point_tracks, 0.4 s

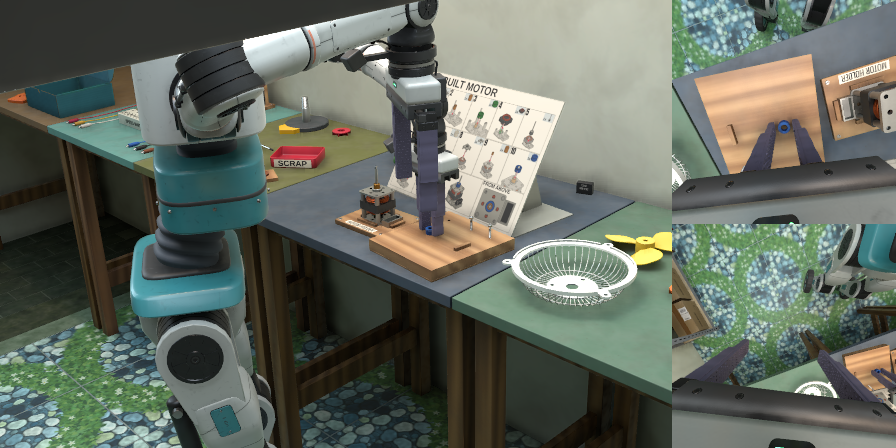R 115 -56 1266, 7 92 39, -17 -38 91, 128. L 198 5 1816, 6 92 39, -53 -30 79, 32. Base. Camera 771, -6 -92 -39
0: (411.8, 103.9, 1.219)
1: (428.0, 202.7, 1.199)
2: (402.0, 168.1, 1.333)
10: (429.1, 171.1, 1.768)
11: (422.7, 221.7, 1.836)
12: (438.0, 229.4, 1.795)
base: (0.000, 0.000, 0.000)

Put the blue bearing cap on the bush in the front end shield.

10: (428.7, 171.1, 1.768)
11: (426.9, 224.1, 1.823)
12: (432.8, 227.0, 1.807)
